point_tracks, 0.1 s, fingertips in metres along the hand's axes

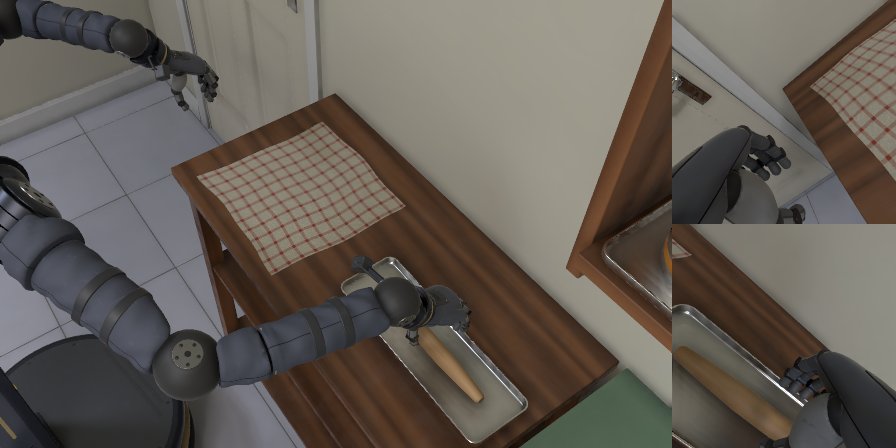R 165 180 1275, 2 64 76, 78 -49 39, 59, tips 15 9 125, 21 83 126, 4 84 125, -12 84 122, -27 85 110. L -303 -270 1598, 2 64 77, -84 43 -34, 42, tips 15 -19 124, 21 -75 125, 4 -76 125, -12 -76 122, -28 -78 109. Base. Camera 1955, -2 -64 -76
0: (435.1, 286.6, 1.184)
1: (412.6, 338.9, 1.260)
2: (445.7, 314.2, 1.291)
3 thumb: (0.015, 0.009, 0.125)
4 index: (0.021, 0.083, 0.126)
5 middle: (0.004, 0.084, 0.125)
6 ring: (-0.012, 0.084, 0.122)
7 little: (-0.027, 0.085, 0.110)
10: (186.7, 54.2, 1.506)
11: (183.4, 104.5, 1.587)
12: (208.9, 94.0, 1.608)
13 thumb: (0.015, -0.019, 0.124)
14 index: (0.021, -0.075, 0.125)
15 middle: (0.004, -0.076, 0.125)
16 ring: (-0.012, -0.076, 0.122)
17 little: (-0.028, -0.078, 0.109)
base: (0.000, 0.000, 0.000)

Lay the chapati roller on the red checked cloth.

0: (434.3, 297.1, 1.205)
1: (414.4, 346.0, 1.283)
2: (442.8, 325.0, 1.310)
3 thumb: (0.015, 0.017, 0.125)
4 index: (0.021, 0.079, 0.126)
5 middle: (0.004, 0.081, 0.125)
6 ring: (-0.012, 0.079, 0.122)
7 little: (-0.027, 0.083, 0.109)
10: (186.9, 54.3, 1.506)
11: (183.6, 104.6, 1.587)
12: (209.1, 94.1, 1.608)
14 index: (0.021, -0.074, 0.126)
17 little: (-0.027, -0.079, 0.109)
